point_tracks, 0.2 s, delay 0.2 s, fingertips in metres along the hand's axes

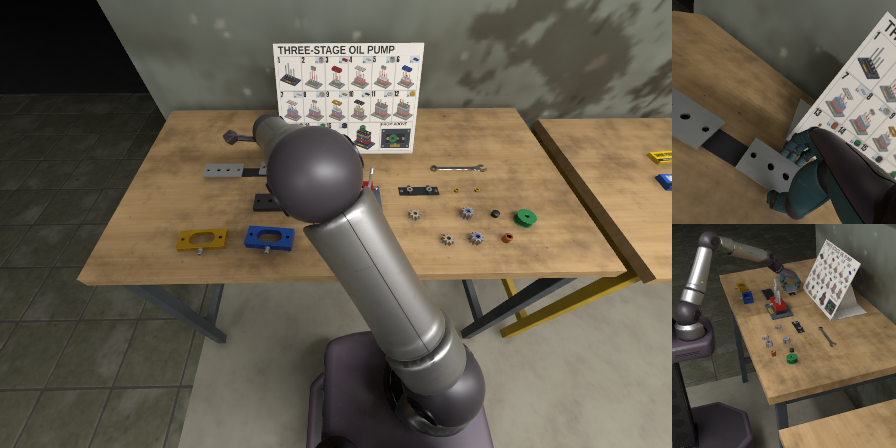R -166 -174 815, -5 56 83, -2 -83 56, 49, tips 15 15 125, 21 79 125, 4 79 126, -12 79 121, -27 75 109. Camera 594, 0 -57 -82
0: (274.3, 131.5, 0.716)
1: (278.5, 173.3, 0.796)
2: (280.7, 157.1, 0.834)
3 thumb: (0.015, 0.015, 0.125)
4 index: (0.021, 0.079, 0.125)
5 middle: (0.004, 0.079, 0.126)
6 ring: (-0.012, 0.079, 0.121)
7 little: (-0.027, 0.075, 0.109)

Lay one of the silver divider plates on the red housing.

0: (276.1, 106.6, 0.645)
1: (280.7, 153.3, 0.729)
2: (282.6, 140.1, 0.759)
3 thumb: (0.016, 0.052, 0.114)
4 index: (0.020, 0.060, 0.122)
5 middle: (0.004, 0.067, 0.123)
6 ring: (-0.013, 0.074, 0.121)
